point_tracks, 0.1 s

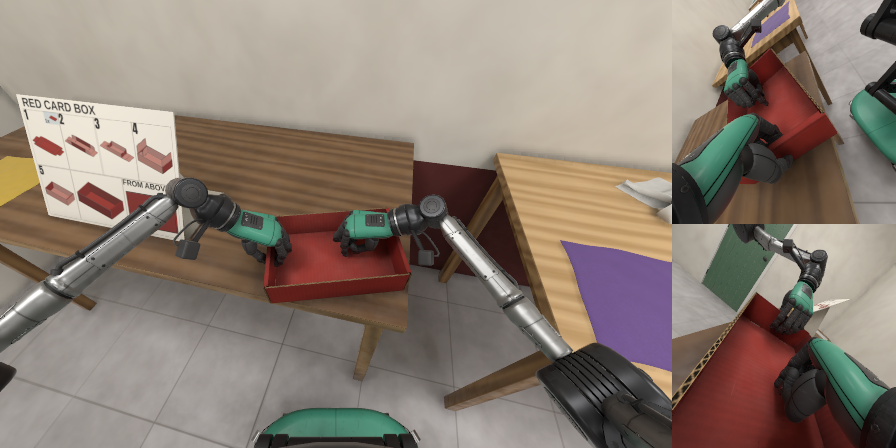R 18 65 600, -43 57 70, -90 -33 -28, 0, tips 21 44 81, 19 40 121, 6 44 74, -10 40 67, -23 38 59. L -146 82 562, -2 67 74, -99 7 -9, 4, tips 16 -42 122, 21 -60 124, 4 -61 124, -13 -61 120, -27 -61 108. Base. Head 0 42. Camera 1306, 0 -66 -75
0: (368.6, 221.3, 0.516)
1: (346.1, 251.8, 0.603)
2: (338.6, 249.3, 0.597)
3: (0.021, 0.044, 0.081)
4: (0.019, 0.040, 0.121)
5: (0.006, 0.044, 0.074)
6: (-0.010, 0.040, 0.067)
7: (-0.023, 0.038, 0.059)
10: (258.2, 224.0, 0.473)
11: (263.9, 260.2, 0.561)
12: (274.7, 259.4, 0.563)
13: (0.016, -0.042, 0.122)
14: (0.021, -0.060, 0.124)
15: (0.004, -0.061, 0.124)
16: (-0.013, -0.061, 0.120)
17: (-0.027, -0.061, 0.108)
base: (0.000, 0.000, 0.000)
head: (-0.001, 0.734)

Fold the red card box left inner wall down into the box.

0: (367.9, 224.0, 0.523)
1: (346.0, 254.0, 0.609)
2: (338.6, 251.6, 0.604)
4: (0.019, 0.038, 0.120)
6: (-0.010, 0.040, 0.066)
10: (264.1, 226.5, 0.482)
11: (266.1, 262.2, 0.569)
12: (275.2, 261.8, 0.571)
13: (0.020, -0.071, 0.106)
14: (0.020, -0.045, 0.118)
15: (0.004, -0.056, 0.123)
16: (-0.012, -0.058, 0.119)
17: (-0.027, -0.061, 0.109)
head: (-0.003, 0.734)
